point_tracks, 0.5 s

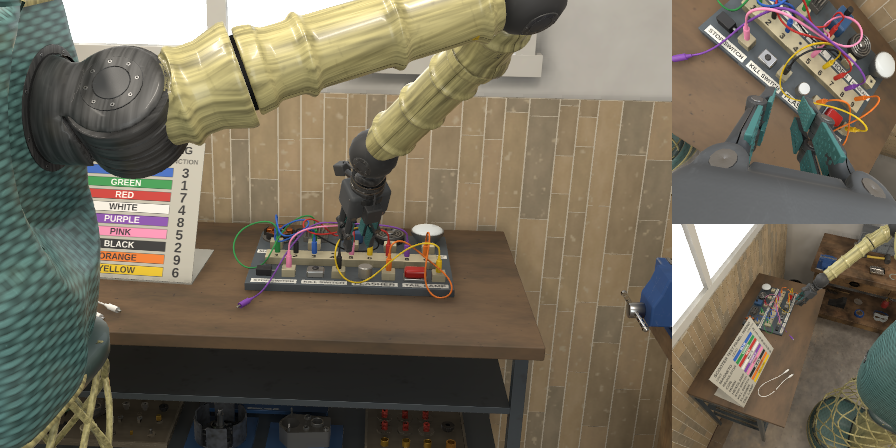R 39 20 1735, -12 62 78, 93 -21 30, 32. Base. Camera 775, 2 -94 -35
0: (364.0, 193.5, 1.642)
1: (342.8, 236.3, 1.727)
2: (367.5, 230.7, 1.743)
base: (0.000, 0.000, 0.000)

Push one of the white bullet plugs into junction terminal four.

0: (282.9, 185.2, 1.647)
1: (271.3, 236.7, 1.719)
2: (295.7, 228.9, 1.737)
base: (0.000, 0.000, -0.001)
